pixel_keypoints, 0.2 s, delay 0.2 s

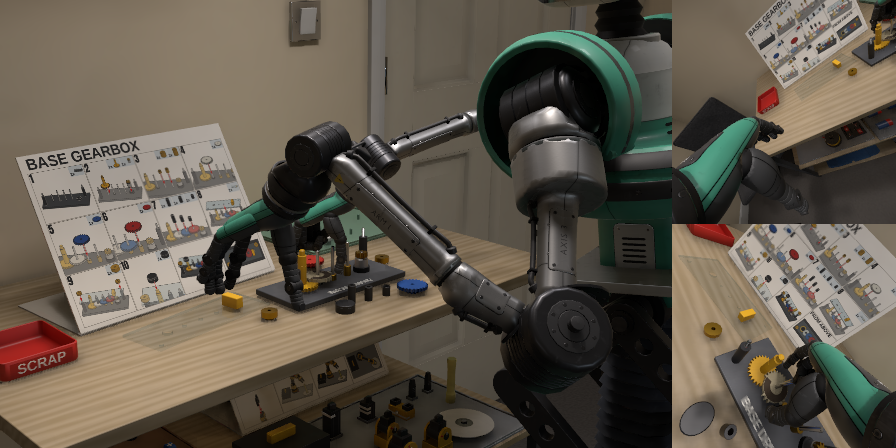R -33 71 1651, 0 96 27, -95 -8 29, 42, tips 15 7 124, 15 86 126, 7 43 74, -10 40 66, -21 39 59. L -94 84 1169, 0 96 28, 80 16 -57, 96, tips 15 12 123, 21 -106 124, 4 -106 125, -13 -107 122, -28 -104 102. Base. Camera 580, 0 -96 -28

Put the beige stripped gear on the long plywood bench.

R481475503496575503466570502t500501500i500500500m499500501r500500500l500500499 L422459500 B500500500
